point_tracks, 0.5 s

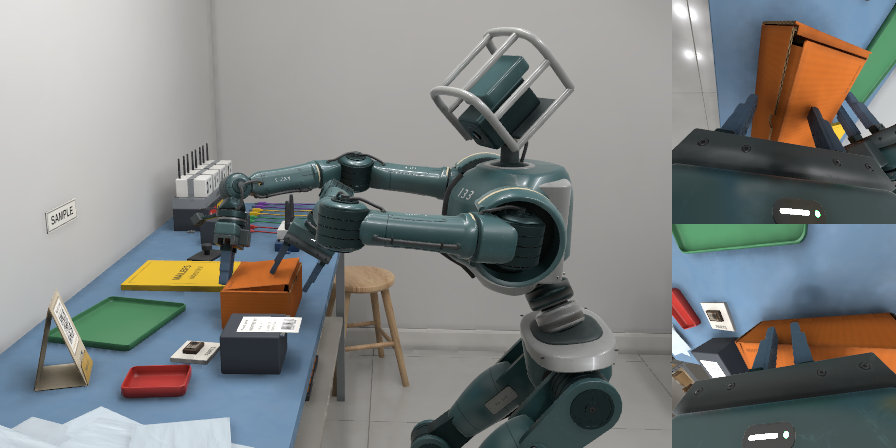R -245 123 1634, -8 99 -14, 6 15 99, 20. L -100 117 1620, -48 84 24, -87 -49 -5, 70. Base. Camera 590, -1 -97 -24
0: (230.0, 225.2, 1.650)
1: (222.5, 278.0, 1.614)
2: (226.3, 279.2, 1.653)
10: (315.8, 230.5, 1.591)
11: (271.7, 266.3, 1.618)
12: (307.7, 286.2, 1.622)
base: (0.000, 0.000, 0.000)

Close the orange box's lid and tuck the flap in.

0: (230.0, 225.2, 1.650)
1: (222.4, 278.0, 1.614)
2: (226.2, 279.3, 1.653)
10: (316.4, 237.7, 1.593)
11: (272.6, 273.6, 1.620)
12: (308.5, 293.2, 1.625)
